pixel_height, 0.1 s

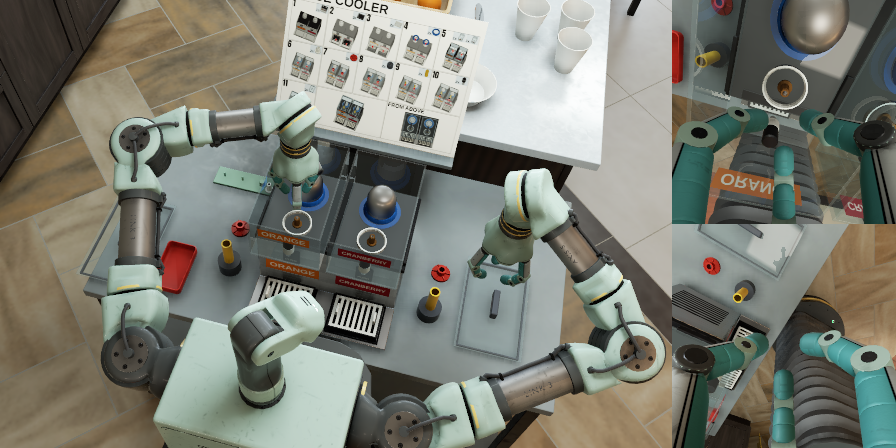R 340 1107 627, 0 100 0, -25 0 -97, 31, tips 0 -23 147, 20 12 147, -21 12 147. L -35 1180 843, 0 100 0, 83 0 56, 31, tips 0 23 147, 20 -12 147, -20 -12 146. Base. Camera 1512, 3 84 54, 100 -4 0

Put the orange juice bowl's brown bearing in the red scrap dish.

R494268406500500500499i500499500m501500500 L296202296500500499501t500500500i499500500m501500500 B500500500
